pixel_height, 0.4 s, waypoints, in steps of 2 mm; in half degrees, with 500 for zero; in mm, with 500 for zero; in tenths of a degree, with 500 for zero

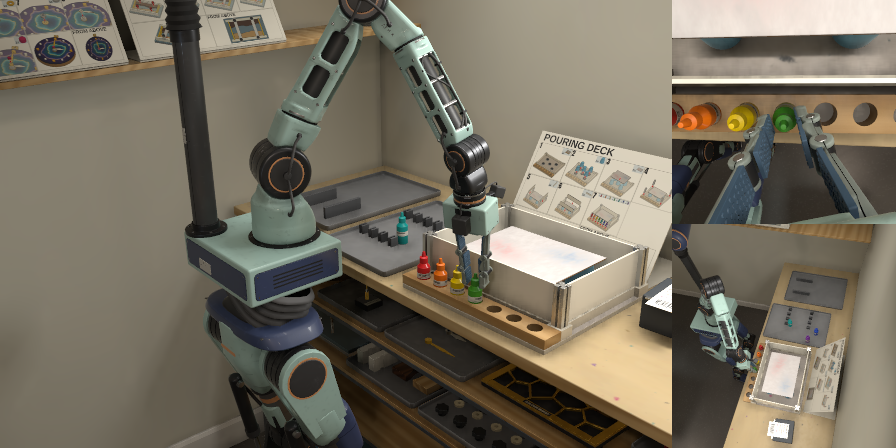R 264 693 1423, 11 98 14, 80 0 -60, 27. Base. Camera 1647, -1 37 93, 100 4 0

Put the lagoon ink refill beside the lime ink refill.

R474267485500501500505 B500500500
